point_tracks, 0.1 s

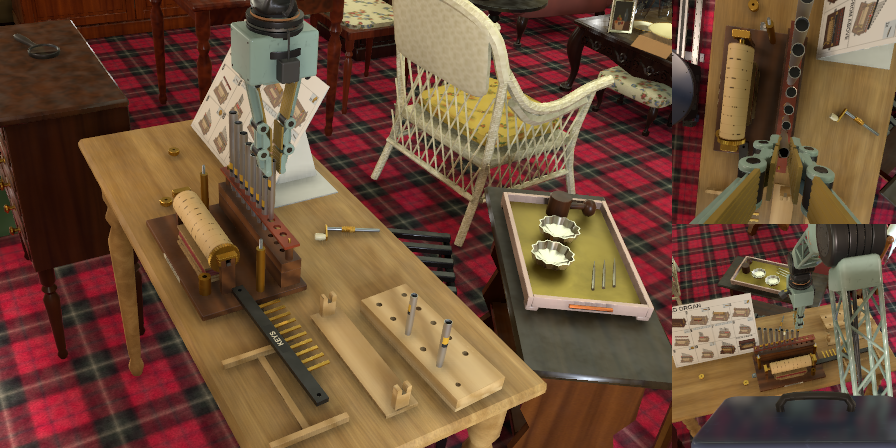R -111 -112 1262, -7 82 57, 87 -23 44, 12. Camera 1648, 7 -82 -57
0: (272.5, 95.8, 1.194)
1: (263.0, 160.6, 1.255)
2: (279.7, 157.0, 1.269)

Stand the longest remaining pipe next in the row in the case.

0: (272.4, 104.1, 1.202)
1: (263.8, 167.9, 1.264)
2: (278.8, 164.7, 1.277)
